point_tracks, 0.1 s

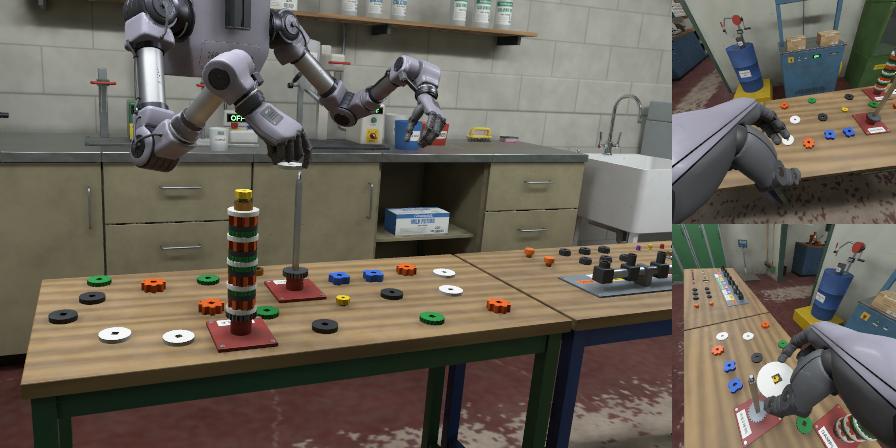R -94 -129 1300, 11 77 62, 89 21 -42, 35, tips 16 10 125, 23 76 125, 5 44 67, -12 41 59, -27 39 54. L 218 -234 1714, -45 89 0, -55 -28 79, 45, tips 15 -17 124, 23 -77 125, 5 -77 125, -11 -40 66, -27 -38 59. Base. Camera 493, 6 -97 -24
0: (280.3, 110.5, 1.225)
1: (278.8, 159.3, 1.311)
2: (301.3, 163.6, 1.288)
3: (0.016, 0.010, 0.125)
4: (0.023, 0.076, 0.125)
5: (0.005, 0.044, 0.067)
6: (-0.012, 0.041, 0.059)
7: (-0.027, 0.039, 0.054)
10: (433.8, 99.7, 1.714)
11: (406.6, 136.4, 1.740)
12: (421.8, 140.5, 1.689)
13: (0.015, -0.017, 0.124)
14: (0.023, -0.077, 0.125)
15: (0.005, -0.077, 0.125)
16: (-0.011, -0.040, 0.066)
17: (-0.027, -0.038, 0.059)
base: (0.000, 0.000, 0.000)

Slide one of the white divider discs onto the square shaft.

0: (281.5, 110.5, 1.229)
1: (283.0, 159.6, 1.312)
2: (299.3, 162.7, 1.295)
3: (0.017, 0.016, 0.125)
4: (0.023, 0.071, 0.125)
6: (-0.011, 0.041, 0.059)
10: (433.9, 99.7, 1.714)
11: (406.7, 136.4, 1.740)
12: (421.8, 140.5, 1.689)
16: (-0.012, -0.040, 0.066)
